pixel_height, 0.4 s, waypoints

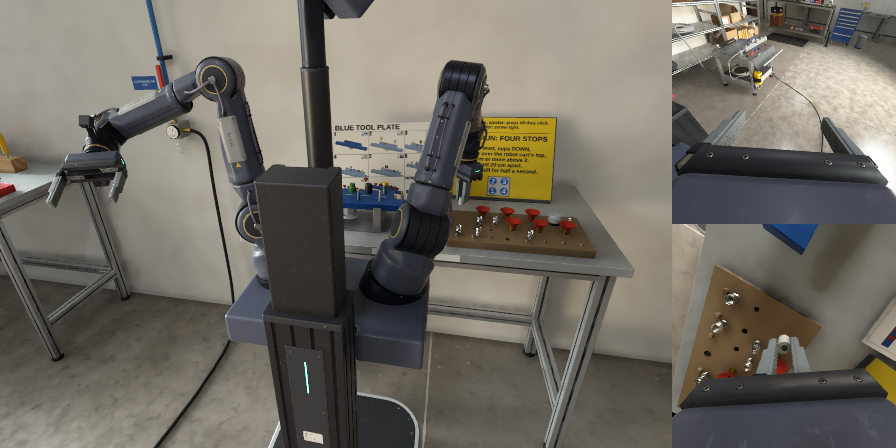R 381 532 1192, 0 100 0, -35 0 94, 18. L -538 312 770, 10 41 -91, -99 0 -11, 110. Base. Camera 608, -2 46 89, 100 4 0

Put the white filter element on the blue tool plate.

R425176139500449500495 L082198297500500500500 B500500500
